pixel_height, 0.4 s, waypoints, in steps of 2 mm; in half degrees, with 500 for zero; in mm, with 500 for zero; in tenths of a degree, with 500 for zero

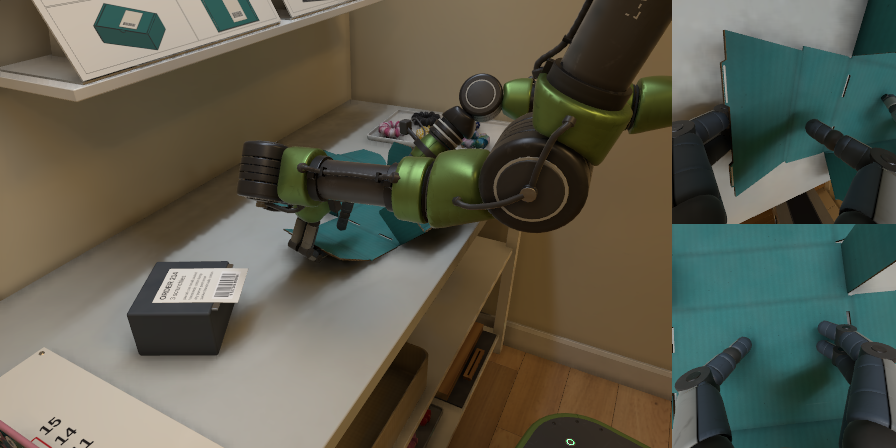R 120 486 939, -32 86 40, 71 -6 70, 73, tips 0 -45 145, 12 45 147, -12 44 146. L -27 485 762, 14 94 31, 65 -32 69, 43, tips 0 30 130, 12 -30 130, -12 -29 130. Base. Camera 1289, -2 51 86, 100 4 0

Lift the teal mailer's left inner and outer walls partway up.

R407195396500499497508t500495500i500500500m500505501 L346201431521506487500t500500500i500500500m500500500 B500500500
